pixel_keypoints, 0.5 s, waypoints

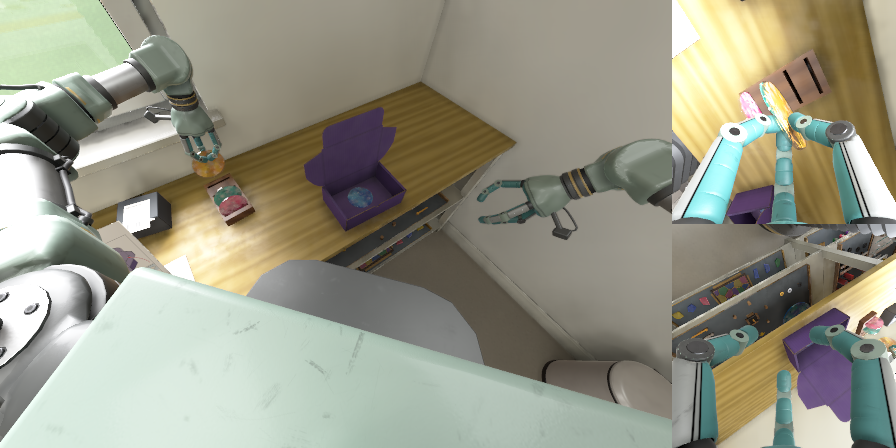R 394 -30 579, -56 31 77, -78 -51 -37, 62, tips 0 -39 147, 34 20 146, -34 19 146. L -381 -198 658, -13 59 80, -61 -69 40, 5, tips 0 13 147, 7 -5 145, -8 -4 145. Base. Head 15 59. Camera 663, 0 -51 -86

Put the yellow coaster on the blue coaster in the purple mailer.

R710453499659494502642467497t500500500i500500500m500500500 L417357324422407368424414377t500485492i497510496m502509496 B500500500 E499500
